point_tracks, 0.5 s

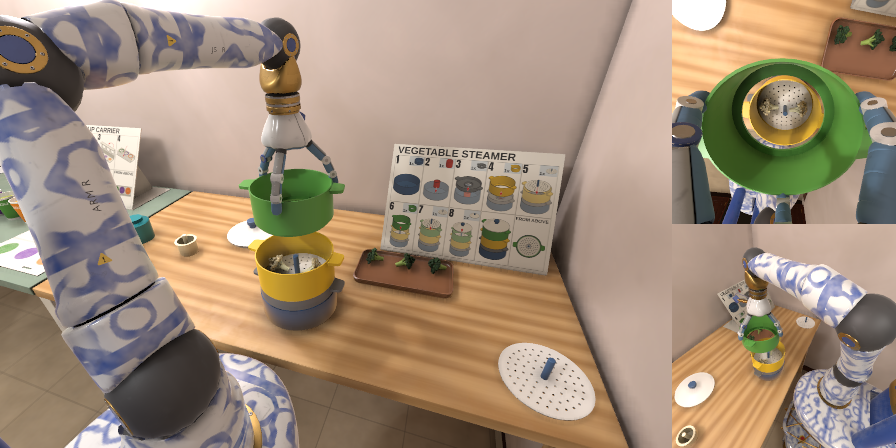R -87 -70 645, 3 86 51, 77 31 -56, 142, tips 0 -88 142, 75 43 143, -79 44 141. Base. Camera 540, -3 -86 -51
0: (284.9, 127.1, 0.584)
1: (265.3, 178.5, 0.691)
2: (321.7, 198.9, 0.599)
3: (0.000, -0.088, 0.142)
4: (0.075, 0.043, 0.143)
5: (-0.079, 0.044, 0.141)
base: (0.000, 0.000, 0.000)

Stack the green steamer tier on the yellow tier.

0: (280.4, 139.2, 0.565)
1: (265.8, 188.9, 0.679)
2: (313.9, 215.4, 0.572)
3: (-0.001, -0.073, 0.147)
4: (0.059, 0.033, 0.149)
5: (-0.059, 0.031, 0.149)
